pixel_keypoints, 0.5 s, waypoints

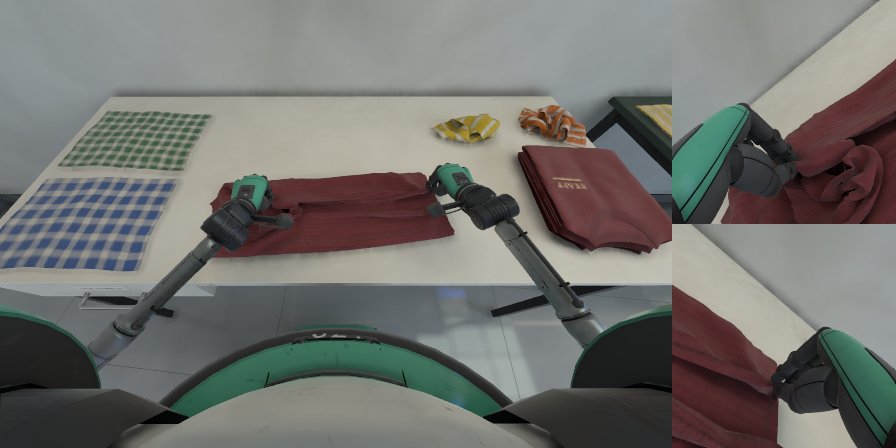R 273 -106 640, -4 10 99, -10 -99 10, 0, tips 14 42 124, 21 52 126, 3 51 125, -12 47 122, -27 49 109. L -184 -71 610, 0 11 99, 0 99 -11, 0, tips 15 -36 123, 22 -47 125, 5 -47 125, -12 -47 122, -28 -49 110. Base. Head 0 54. Camera 1322, 0 -51 -86

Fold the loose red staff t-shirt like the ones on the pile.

R617437518593460515592449514t506534481i498479490m502491495r500500500l500501500 L417454512433475510433464510t505468484i497518491m499509495r500499500l500500500 B500500500 E500498
